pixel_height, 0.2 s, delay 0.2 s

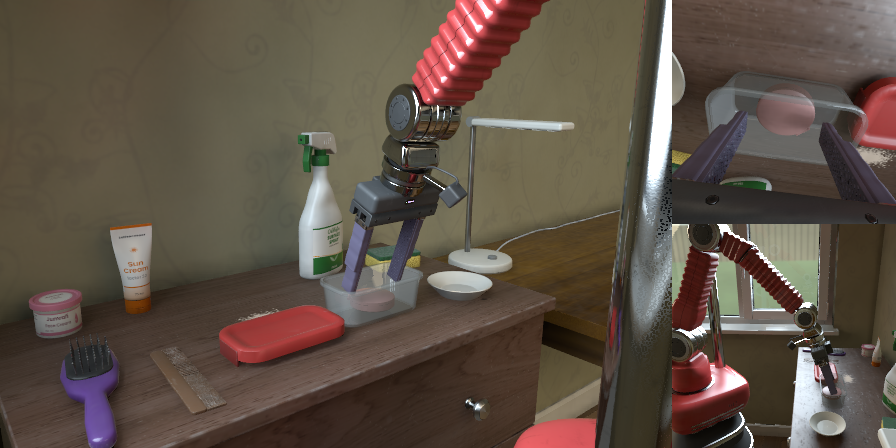R 57 291 849, -21 93 29, -80 0 -60, 82. Camera 349, 0 23 97, 100 1 0

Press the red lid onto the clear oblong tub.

R369262085500491500536
